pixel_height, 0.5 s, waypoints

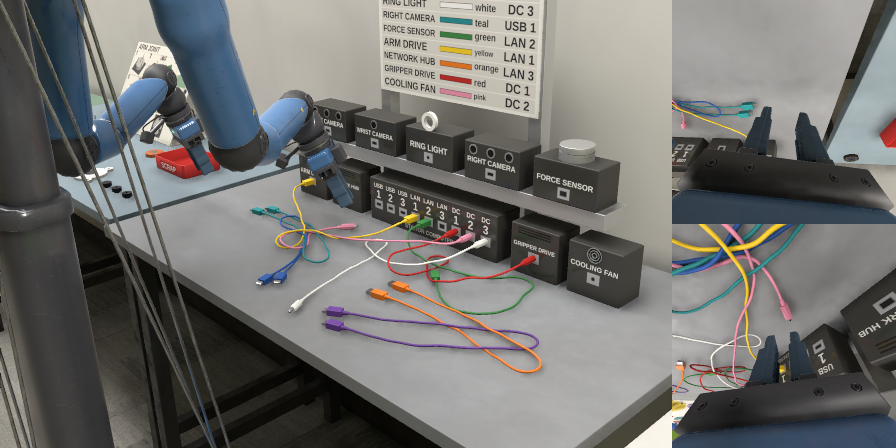R -9 579 1570, 42 91 -3, 8 0 100, 18. L -336 538 1726, 31 94 16, -45 0 89, 34. Base. Camera 654, -2 38 93, 100 5 0

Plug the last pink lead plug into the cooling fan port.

R344199071500498500512 L203165116500500500500 B500500500
